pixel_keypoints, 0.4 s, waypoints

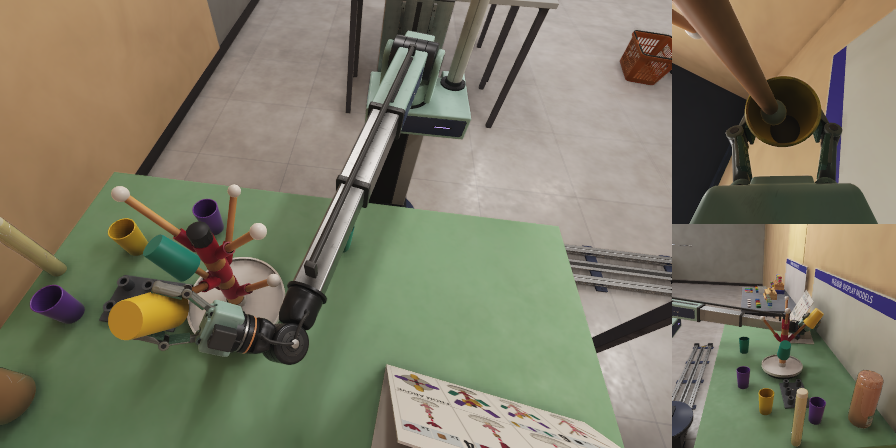R -281 132 506, -83 -37 -43, -41 91 0, 61. Base. Camera 815, 2 -58 -82

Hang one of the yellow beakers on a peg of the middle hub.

R403645584344588591325650591 B500500500
